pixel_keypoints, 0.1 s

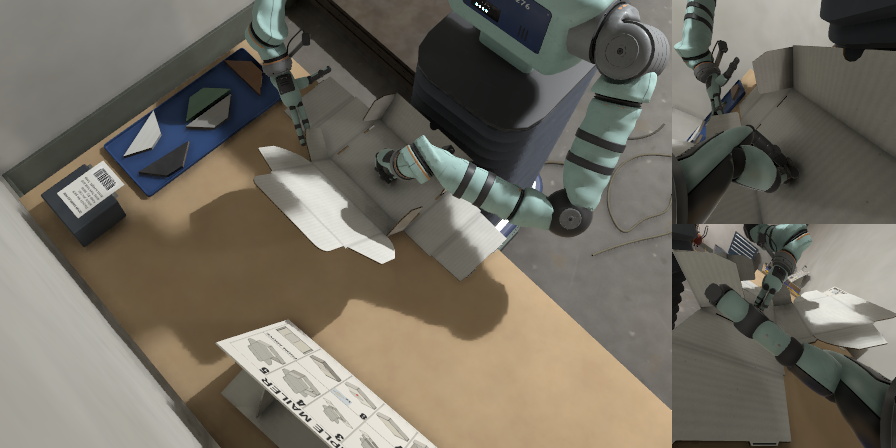R -80 -245 1617, 19 48 86, 23 83 -51, 81, tips 102 1 26, 22 119 83, 4 129 85. L 121 -101 1555, 8 49 87, 70 59 -40, 0, tips 11 -41 101, 17 -36 103, 3 -39 103. Base. Camera 2194, 1 -40 -92

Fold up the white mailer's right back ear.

R461285482462307484477358489t500500500i502498503m500500500 L553386505560438504551428506t508470478i497520487m502511494
